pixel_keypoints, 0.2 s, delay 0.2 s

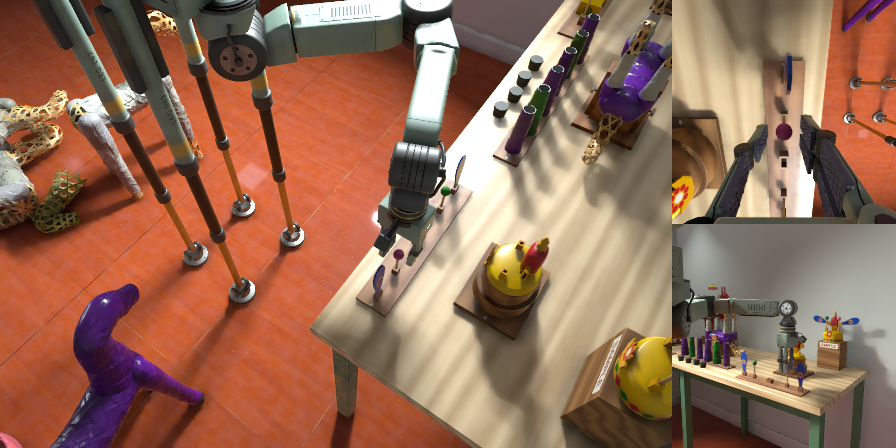R 121 51 902, 2 55 84, -81 -48 34, 41. Base. Camera 882, -2 -55 -84

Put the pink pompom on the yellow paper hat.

R567492513570550516553536508
